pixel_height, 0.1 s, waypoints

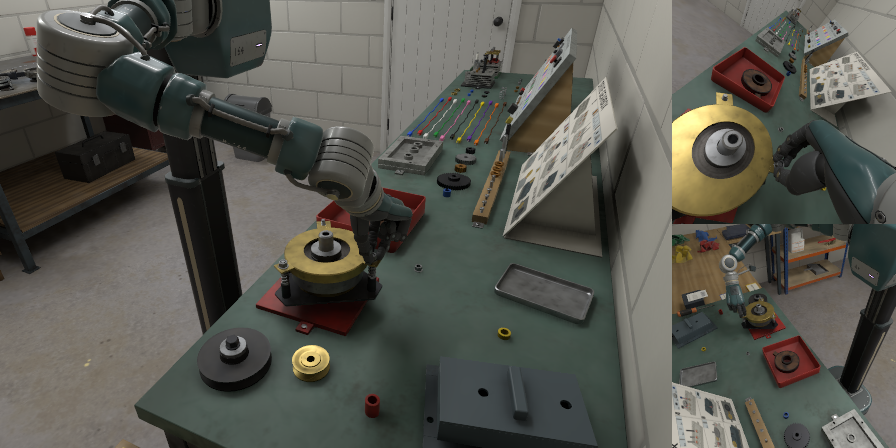R 50 414 608, -1 100 0, 59 1 81, 4, tips 14 36 124, 24 54 126, 6 56 125, -10 42 56, -22 41 51. Base. Camera 534, -1 51 86, 100 2 0

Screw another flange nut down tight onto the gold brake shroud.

R372252120500558499496t503513496i498492497m499494497r501500501l500500500 B500500500
